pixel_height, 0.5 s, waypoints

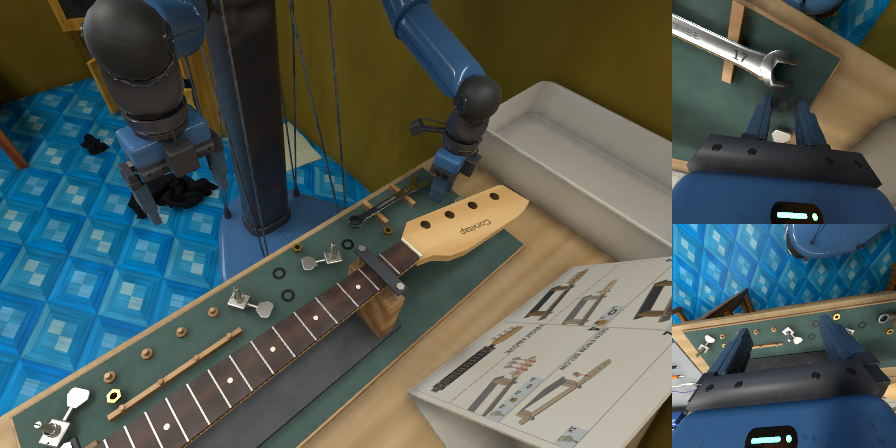R -189 411 369, 0 100 0, 75 0 66, 94. L 258 581 564, 0 100 0, 60 0 80, 35. Base. Camera 605, 4 78 62, 100 -6 0

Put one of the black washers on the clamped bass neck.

R187195193 L440190021500500500465 B500500500
